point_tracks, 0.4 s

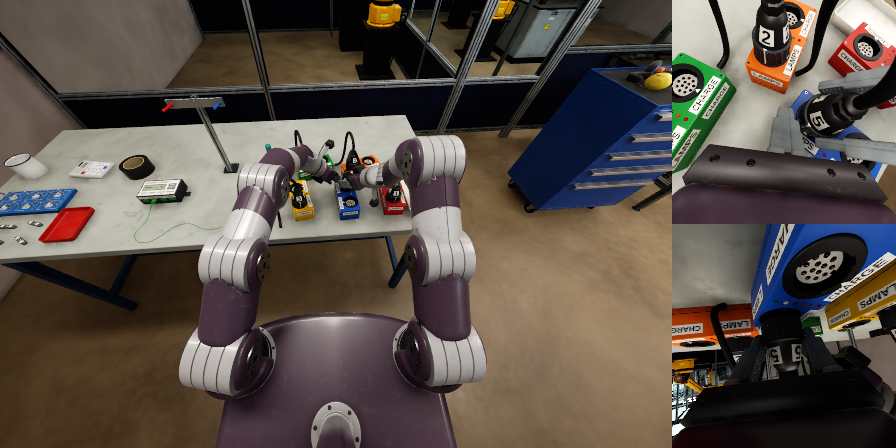R 45 -167 855, -49 -11 87, -77 52 -37, 54. L 3 -182 890, 50 12 86, 62 64 -45, 0. Camera 695, 0 -58 -81
0: (365.8, 177.0, 0.752)
1: (353.8, 175.0, 0.869)
2: (339.3, 183.6, 0.842)
10: (318.9, 167.3, 0.787)
11: (337.4, 178.7, 0.886)
12: (334.3, 175.9, 0.895)

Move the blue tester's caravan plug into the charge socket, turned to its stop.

0: (365.0, 177.7, 0.752)
1: (353.3, 176.0, 0.869)
2: (340.4, 183.1, 0.847)
10: (319.4, 170.1, 0.798)
11: (337.4, 181.6, 0.897)
12: (334.4, 178.9, 0.906)
